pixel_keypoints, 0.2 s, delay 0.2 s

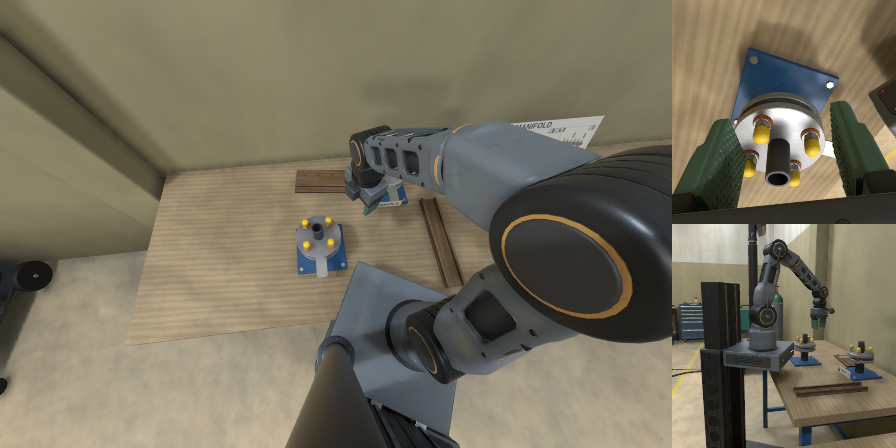R 68 -65 597, -1 42 91, 59 73 -34, 60. Base. Head 22 65. Camera 1589, 0 -42 -91

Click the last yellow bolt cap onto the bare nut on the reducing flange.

R533417493517445494537476494 B500500500
